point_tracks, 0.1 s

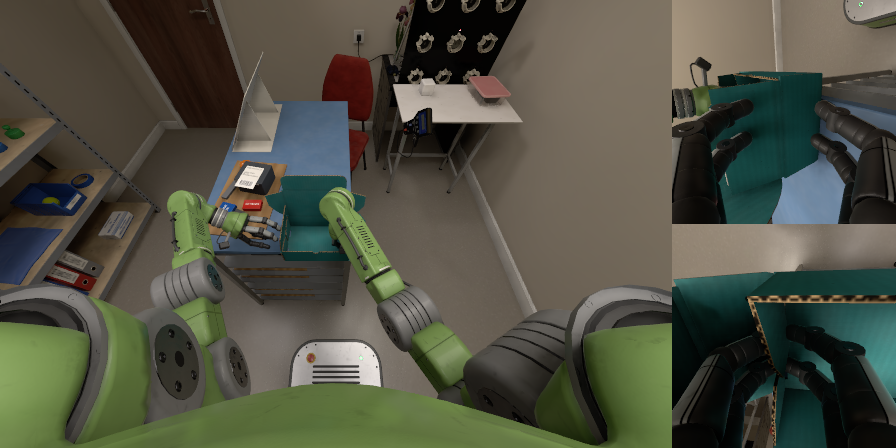R 39 63 809, 14 45 88, -99 6 13, 0, tips 18 -5 146, 18 8 145, -18 4 145, -18 -9 147. L -213 45 739, 83 38 40, -54 40 74, 57, tips 19 37 147, 18 -37 146, -18 -41 147, -18 36 146. Base. Head 0 57. Camera 1574, 0 -54 -84
0: (342.0, 226.0, 0.703)
1: (348.5, 240.4, 0.808)
2: (343.0, 240.7, 0.810)
3: (0.018, -0.005, 0.146)
4: (0.018, 0.008, 0.145)
5: (-0.018, 0.004, 0.145)
6: (-0.018, -0.009, 0.147)
10: (233.6, 222.7, 0.691)
11: (266.8, 240.6, 0.768)
12: (274.4, 232.4, 0.710)
13: (0.019, 0.037, 0.147)
14: (0.018, -0.037, 0.146)
15: (-0.018, -0.041, 0.147)
16: (-0.018, 0.036, 0.146)
base: (0.000, 0.000, 0.000)
head: (0.002, 0.998)

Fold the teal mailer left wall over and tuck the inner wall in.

0: (342.2, 227.6, 0.708)
1: (348.7, 241.7, 0.813)
2: (343.2, 242.0, 0.815)
3: (0.018, 0.008, 0.140)
4: (0.019, -0.002, 0.142)
5: (-0.017, -0.012, 0.137)
6: (-0.017, 0.009, 0.138)
10: (234.0, 222.5, 0.692)
11: (267.1, 240.4, 0.769)
12: (274.8, 232.2, 0.711)
15: (-0.018, -0.039, 0.146)
16: (-0.018, 0.037, 0.146)
